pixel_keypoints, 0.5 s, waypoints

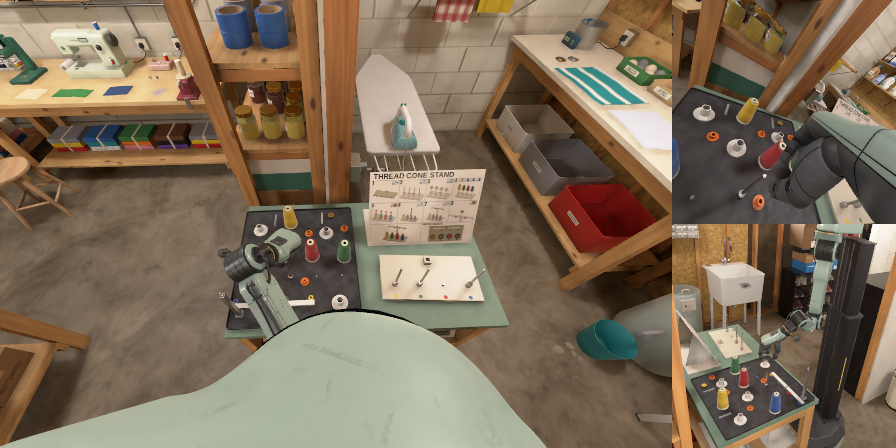R -158 103 840, 3 52 85, 43 -78 46, 17, tips 20 31 149, 20 82 150, 8 52 90, -14 49 80. Base. Head 12 54. Camera 1747, 0 -58 -81

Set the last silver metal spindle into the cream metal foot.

R443530553448560550452549543t499508500i500493500m500500500r500500500 B500500499
